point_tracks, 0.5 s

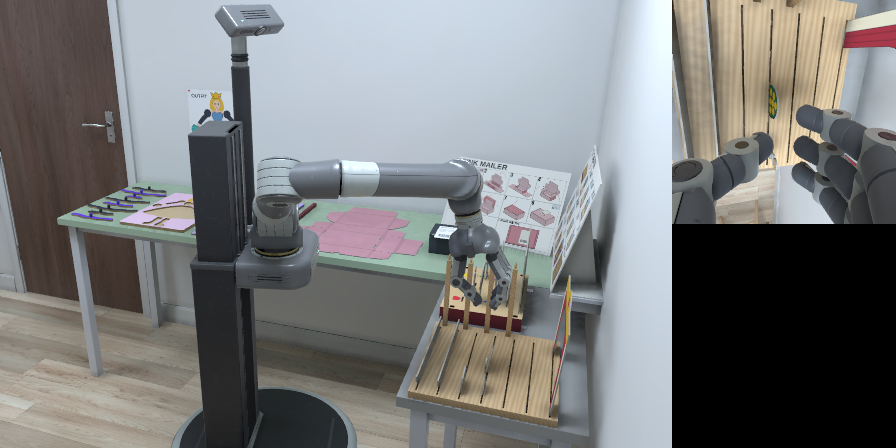R 345 164 1446, 26 93 25, 91 -15 -39, 18, tips 0 -22 176, 30 19 178, 0 19 178, -30 19 178. Base. Camera 858, 0 -94 -35
0: (474.1, 246.3, 1.416)
1: (476.4, 295.2, 1.454)
2: (492.9, 293.5, 1.439)
3: (0.000, -0.022, 0.176)
4: (0.030, 0.019, 0.178)
5: (0.000, 0.019, 0.178)
6: (-0.030, 0.019, 0.178)
base: (0.000, 0.000, 0.000)

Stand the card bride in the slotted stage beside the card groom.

0: (475.6, 288.4, 1.354)
1: (477.3, 338.3, 1.392)
2: (494.7, 337.2, 1.377)
